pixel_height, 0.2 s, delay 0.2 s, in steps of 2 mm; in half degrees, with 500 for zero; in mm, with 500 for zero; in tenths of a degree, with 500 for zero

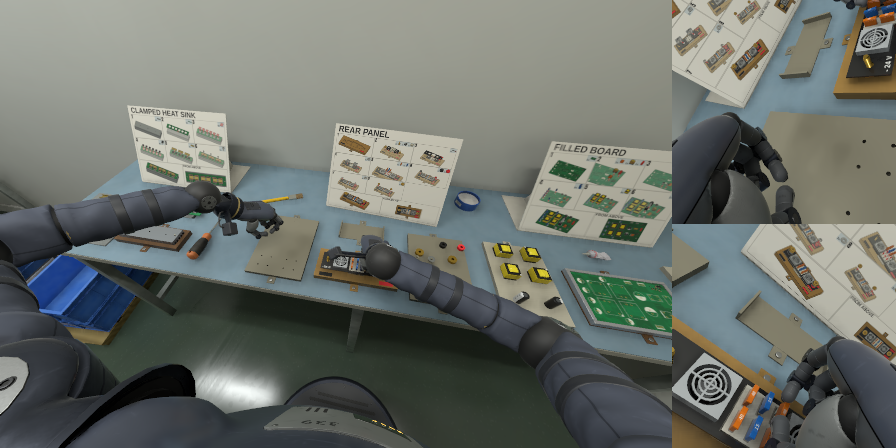R 82 582 360, -6 100 7, 12 -6 99, 6, tips 18 32 107, 18 60 108, 6 45 64, -10 42 57, -22 41 52. L -202 533 421, 0 100 0, -82 0 -57, 0, tips 18 -37 107, 18 -57 108, 6 -43 74, -10 -41 66, -22 -39 59. Base. Camera 1427, 0 76 66, 100 0 0

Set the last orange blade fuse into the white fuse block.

R362259421487500502494t500502498i500496498m500500500r500500500l501499500 L268233447t500500500i500500500m500500500r500500500l500500500 B500500500
